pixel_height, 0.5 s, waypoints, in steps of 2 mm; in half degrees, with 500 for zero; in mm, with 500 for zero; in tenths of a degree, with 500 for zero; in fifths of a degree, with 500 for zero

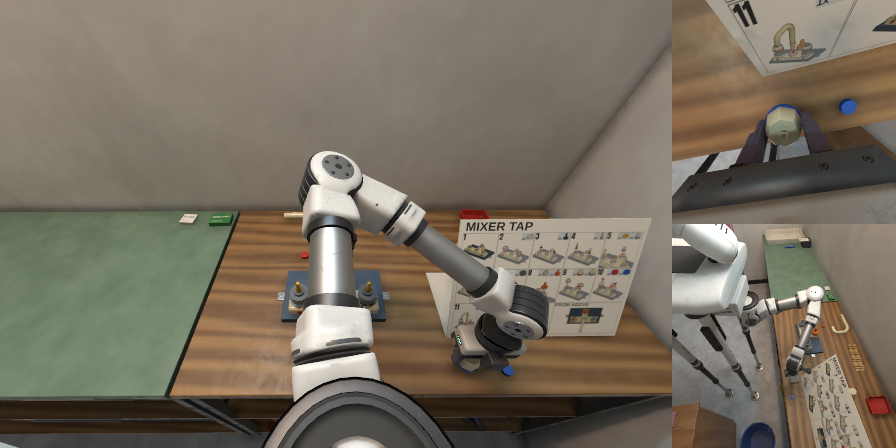R 290 600 188, 0 100 1, 100 0 0, 45. Base. Head 11 45. Camera 1446, 0 70 71, 100 0 0

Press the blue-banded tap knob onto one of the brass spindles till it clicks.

R402294473500498500490 E501500
